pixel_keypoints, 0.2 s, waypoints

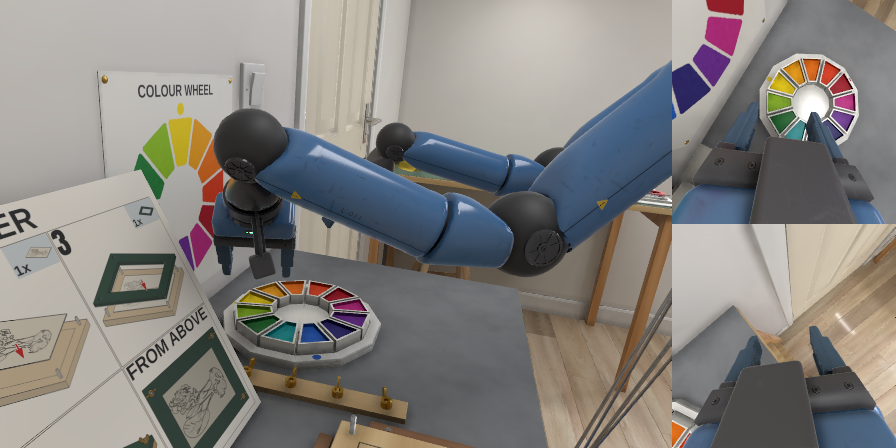R 13 -15 1055, -45 63 63, 72 -16 68, 70. L -110 55 666, -10 60 79, 99 5 9, 70. Base. Camera 1182, 7 -95 -30

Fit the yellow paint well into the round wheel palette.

R532433500 L421466469453550477386549467 B500500500
